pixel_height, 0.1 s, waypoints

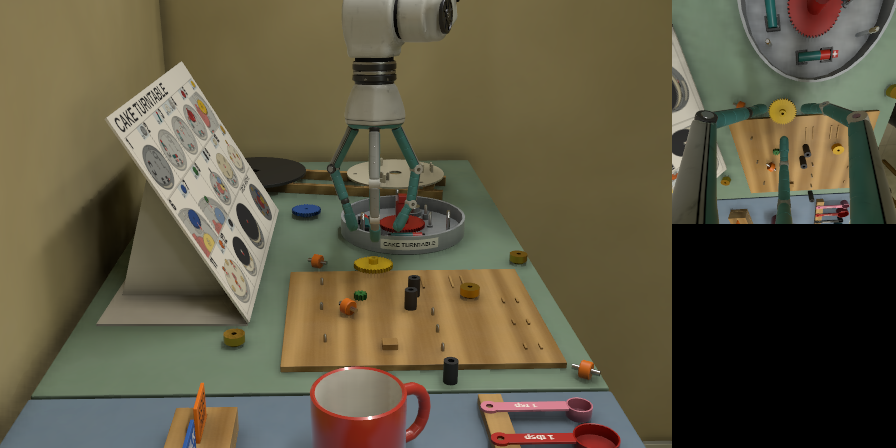R 52 393 1045, 1 100 -10, 84 -6 -55, 59, tips 0 -36 200, 31 18 199, -31 18 200. Base. Camera 459, 0 35 94, 100 1 0

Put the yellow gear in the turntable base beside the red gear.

R373241044499500501501t500500500i500500500m500500500 B500500500
